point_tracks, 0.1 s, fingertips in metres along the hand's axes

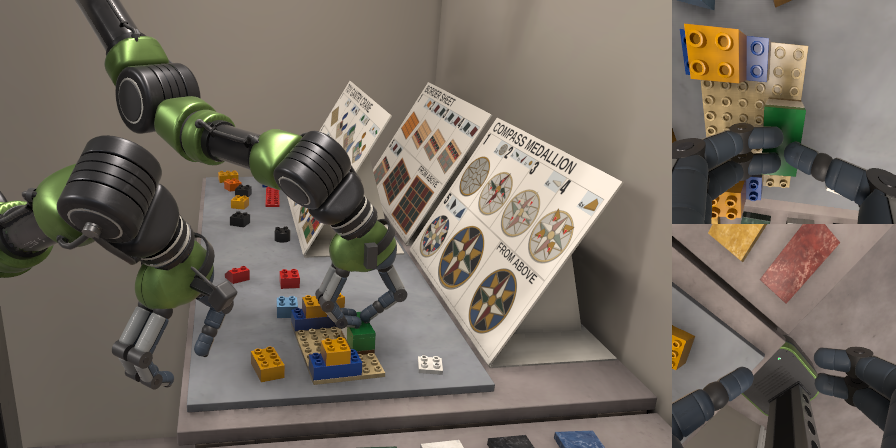R -171 159 734, -3 94 35, -56 27 -79, 47, tips 0 -33 129, 12 31 131, -12 32 131. L 33 139 924, -3 94 34, 97 -6 23, 1, tips 0 9 127, 12 -9 130, -12 -9 130. Base. Camera 495, 3 -94 -34
0: (174.5, 268.1, 0.692)
1: (201.9, 354.6, 0.760)
2: (156.8, 381.7, 0.707)
3 thumb: (0.000, -0.033, 0.129)
4 index: (0.012, 0.031, 0.131)
5 middle: (-0.012, 0.032, 0.131)
10: (362.4, 242.6, 0.883)
11: (365.9, 322.2, 0.927)
12: (351.3, 323.6, 0.922)
13 thumb: (0.000, 0.009, 0.127)
14 index: (0.012, -0.009, 0.130)
15 middle: (-0.012, -0.009, 0.130)
base: (0.000, 0.000, 0.000)

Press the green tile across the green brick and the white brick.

0: (175.8, 268.4, 0.692)
1: (203.2, 355.0, 0.760)
2: (157.9, 382.1, 0.707)
10: (362.5, 238.4, 0.881)
11: (365.2, 318.3, 0.925)
12: (351.3, 319.5, 0.920)
13 thumb: (0.000, 0.007, 0.127)
14 index: (0.012, -0.007, 0.129)
15 middle: (-0.012, -0.007, 0.129)
